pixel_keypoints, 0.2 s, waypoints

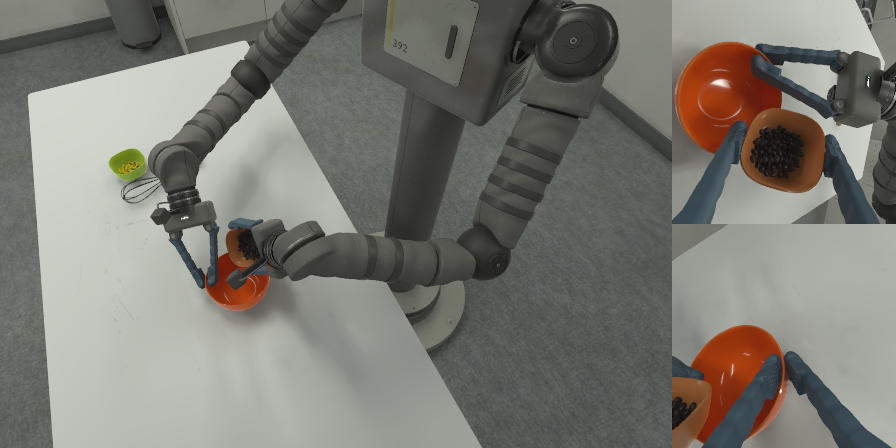R -268 119 941, 24 96 12, -97 23 10, 3. L -181 46 913, -53 1 85, -33 -92 -19, 85. Camera 883, 0 -58 -81

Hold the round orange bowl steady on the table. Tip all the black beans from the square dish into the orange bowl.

R356501500376581500368584500 L432535501395505497421560505
